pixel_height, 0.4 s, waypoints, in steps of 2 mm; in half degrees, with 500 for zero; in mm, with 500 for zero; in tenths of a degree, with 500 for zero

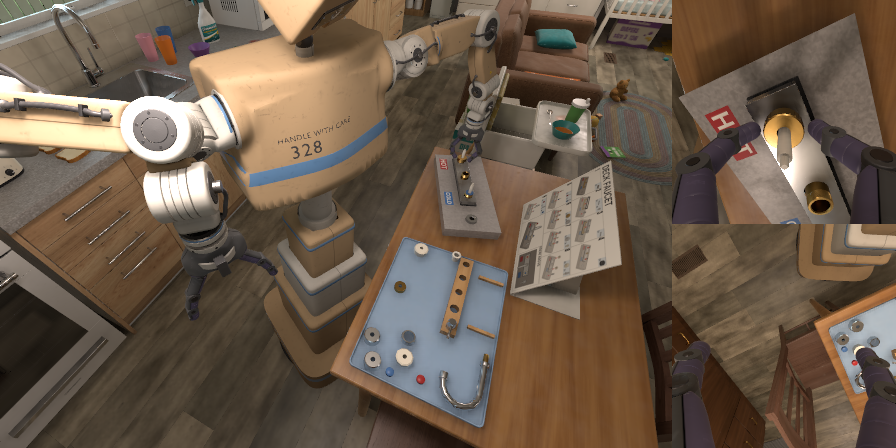R -188 499 280, 0 100 0, 82 0 57, 126, tips 0 -74 146, 0 74 147. L 496 831 1064, 0 100 0, 88 0 -47, 42, tips 0 29 145, 0 -29 146. Base. Camera 1663, -2 76 65, 100 2 0

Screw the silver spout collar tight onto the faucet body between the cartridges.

R234289582500500500500t500500500i500500500 L463151428500500500503t500502500i500499500 B500500501
